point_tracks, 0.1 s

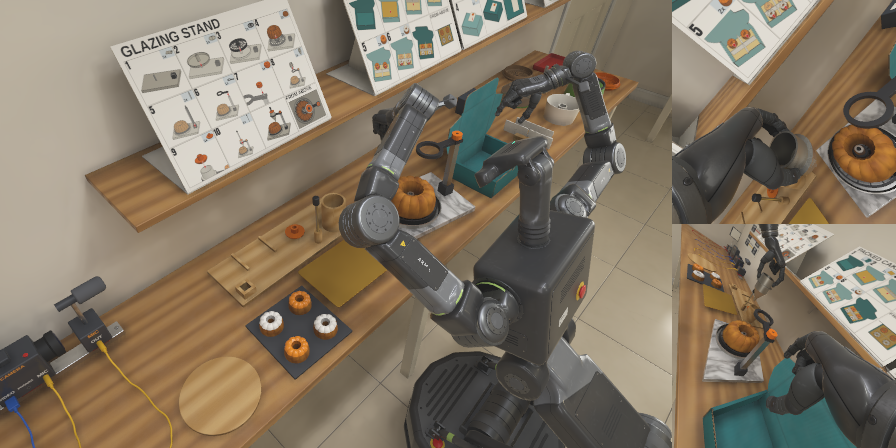R 525 -326 1349, -34 70 63, -94 -19 -29, 46, tips 14 5 124, 15 88 125, 7 44 74, -10 40 66, -21 39 60. L 148 -218 1202, -5 64 77, 37 72 -58, 51, tips 15 -11 124, 24 -78 125, 6 -78 125, -10 -43 56, -22 -41 51. Base. Camera 987, 0 -72 -69
0: (534.0, 79.0, 1.273)
1: (518.3, 117.7, 1.359)
2: (500.2, 111.9, 1.340)
3: (0.014, 0.005, 0.124)
4: (0.015, 0.088, 0.125)
5: (0.007, 0.044, 0.074)
6: (-0.010, 0.040, 0.066)
7: (-0.021, 0.039, 0.060)
10: (397.0, 103.9, 1.110)
11: (396.1, 150.0, 1.181)
12: (384.5, 133.6, 1.222)
13: (0.015, -0.011, 0.124)
14: (0.024, -0.078, 0.125)
15: (0.006, -0.078, 0.125)
16: (-0.010, -0.043, 0.056)
17: (-0.022, -0.041, 0.051)
base: (0.000, 0.000, 0.000)

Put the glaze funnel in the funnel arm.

0: (533.9, 79.0, 1.273)
1: (518.2, 117.7, 1.359)
2: (500.1, 111.9, 1.340)
4: (0.015, 0.089, 0.125)
5: (0.007, 0.044, 0.073)
6: (-0.010, 0.040, 0.065)
10: (414.8, 86.6, 1.102)
11: (411.0, 132.3, 1.177)
12: (403.3, 119.3, 1.211)
13: (0.016, -0.036, 0.120)
14: (0.023, -0.064, 0.123)
15: (0.006, -0.066, 0.122)
16: (-0.011, -0.043, 0.056)
17: (-0.021, -0.041, 0.051)
